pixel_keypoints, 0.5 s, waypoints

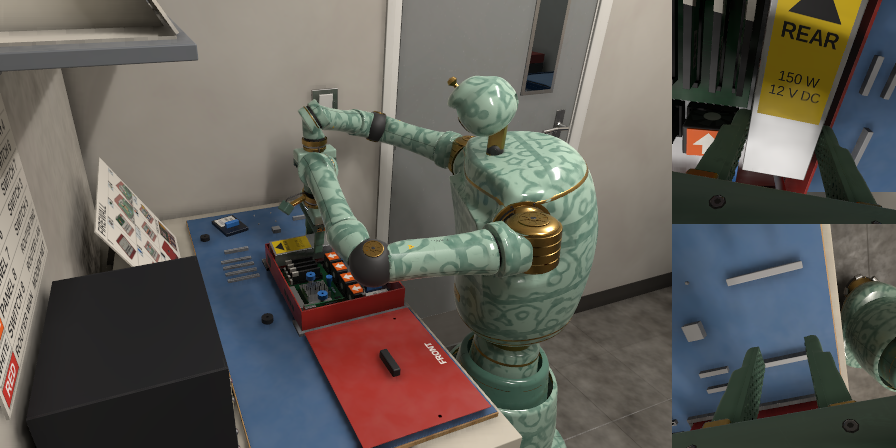R -58 -99 1434, 0 88 47, 93 -17 32, 35. L -56 41 1272, -7 78 62, -36 -60 71, 54. Base. Camera 703, 1 -89 -46

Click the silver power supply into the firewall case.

R479387500470449500488445500 L479470504473515501481538507 B500500500
